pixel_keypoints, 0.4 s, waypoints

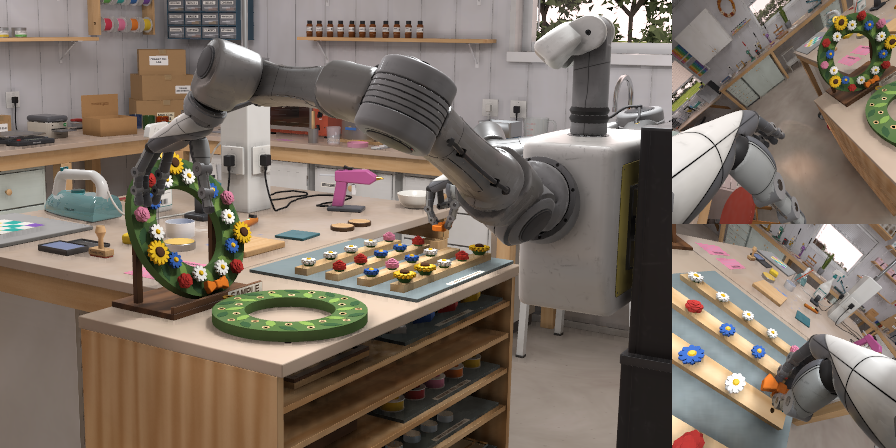R 257 -2 2518, -1 98 19, -82 -11 56, 11, tips 16 37 134, 26 64 136, 6 65 135, -11 43 66. L -240 -36 1617, -1 98 19, 84 11 -53, 104, tips 9 10 133, 25 -112 135, 6 -113 135, -11 -113 131. Base. Camera 1421, 1 -98 -19

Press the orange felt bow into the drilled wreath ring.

R580425471582501473575499470t503531487i496484493m499484493r500501496 L344349500376470500316459500 B500500500
